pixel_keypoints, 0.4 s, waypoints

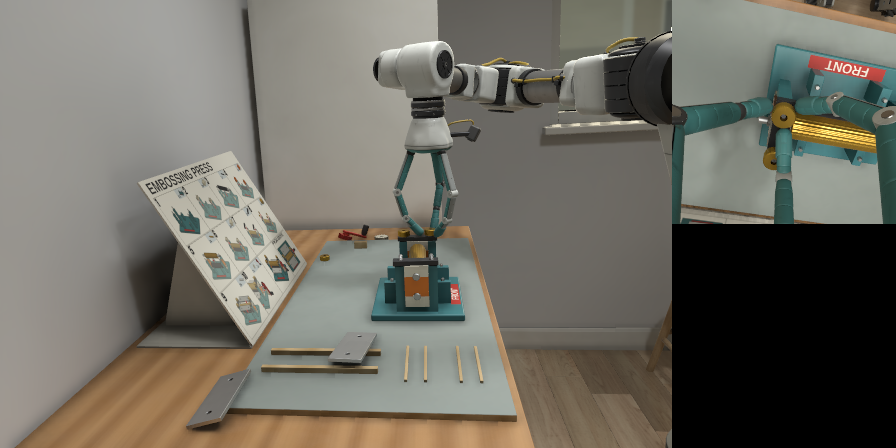R 174 9 1055, 6 97 23, -46 23 -86, 24, tips 0 -18 199, 15 9 199, -16 9 199. Base. Camera 379, -6 -97 -23

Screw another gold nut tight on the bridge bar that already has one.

R591409500592501505593510495t500498501i502501500m498501500 B500500500
